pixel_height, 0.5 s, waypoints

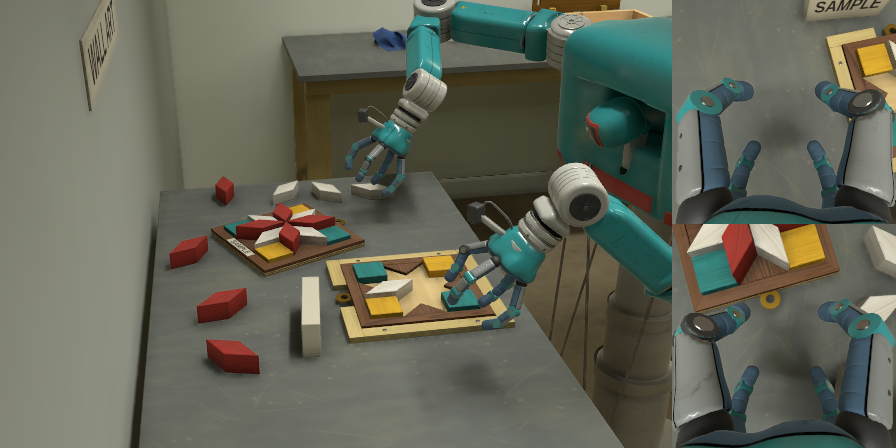R 54 670 1685, -55 82 -17, 35 41 85, 82, tips 0 -47 124, 48 0 123, 0 48 123, -47 0 124. L 181 624 1093, -64 77 5, -50 -46 74, 75, tips 0 45 123, 44 0 123, 0 -44 123, -44 0 123. Base. Camera 759, -1 42 91, 100 2 0

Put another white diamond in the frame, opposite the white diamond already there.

R364167073500520500499t500499500i500500500m500500500r499500500 L469297136500500500501t500500500i500500500m500500500r500500500 B500500500
